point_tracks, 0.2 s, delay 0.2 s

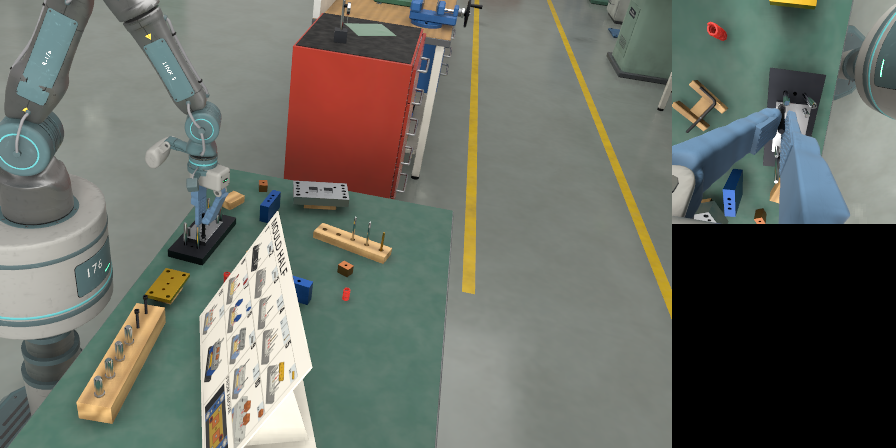R -316 -12 1527, -12 84 53, -90 -32 31, 6. Base. Camera 924, 11 -84 -53
0: (202.1, 173.4, 1.463)
1: (206.3, 219.7, 1.523)
2: (197.2, 216.2, 1.531)
base: (0.000, 0.000, 0.000)

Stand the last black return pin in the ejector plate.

0: (202.2, 174.6, 1.464)
1: (205.6, 220.4, 1.525)
2: (198.4, 217.7, 1.531)
